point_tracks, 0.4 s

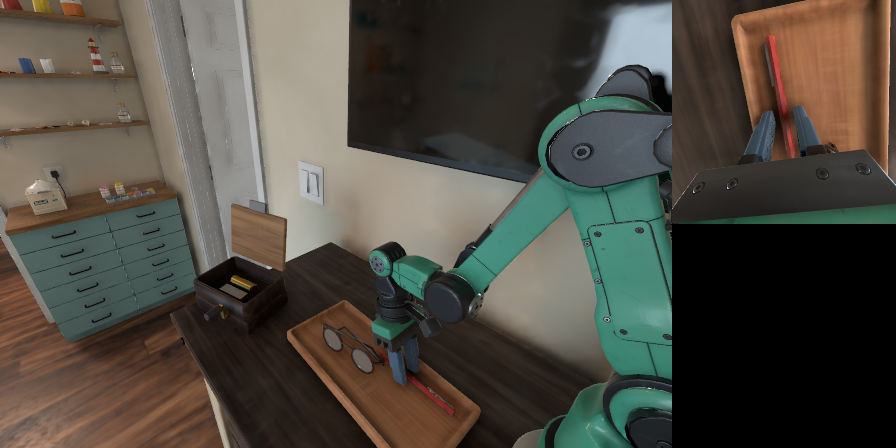R 107 220 450, 19 96 21, -76 28 -58, 21. Camera 418, 0 -90 -44
0: (393.5, 296.3, 0.425)
1: (413.3, 360.0, 0.462)
2: (396.6, 375.3, 0.438)

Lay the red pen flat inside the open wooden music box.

0: (393.5, 296.4, 0.425)
1: (409.2, 363.8, 0.456)
2: (401.0, 371.3, 0.444)
